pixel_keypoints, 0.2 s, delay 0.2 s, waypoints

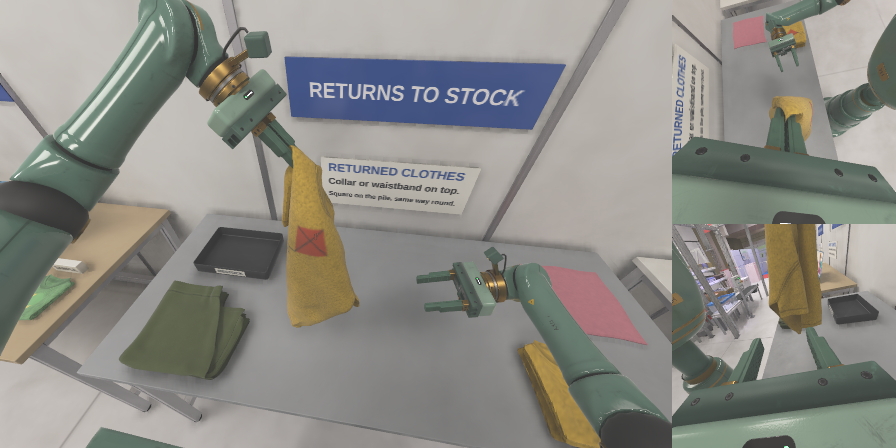R 200 152 562, -99 13 11, -1 -67 74, 60. L -68 -109 415, 64 63 45, -45 77 -45, 2. Base. Head 10 42. Camera 821, 0 -74 -67

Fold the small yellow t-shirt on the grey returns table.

R644592498593625500584578500 L399306501456405503461395498 B500500500
